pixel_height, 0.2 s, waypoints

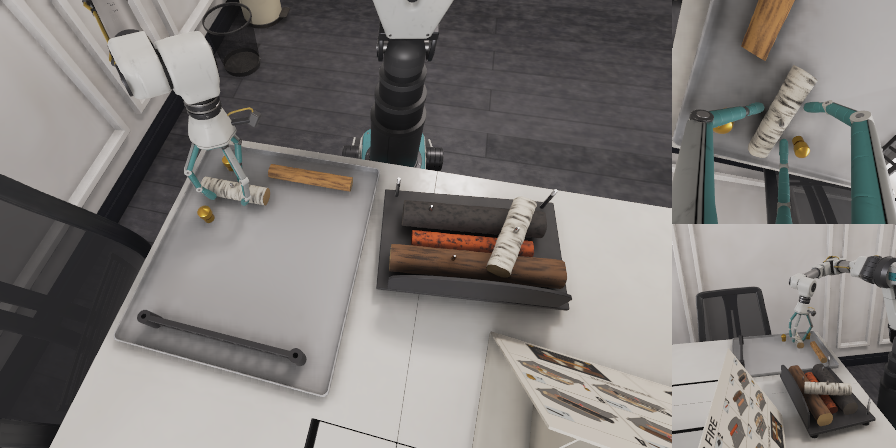R -272 662 431, -5 98 -20, -23 -21 -95, 70, tips 0 -41 199, 36 21 199, -35 20 199. Base. Camera 694, -6 89 46, 100 7 0

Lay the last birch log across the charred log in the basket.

R232191027500500500501t500500500i500501500m499501500 B500500500
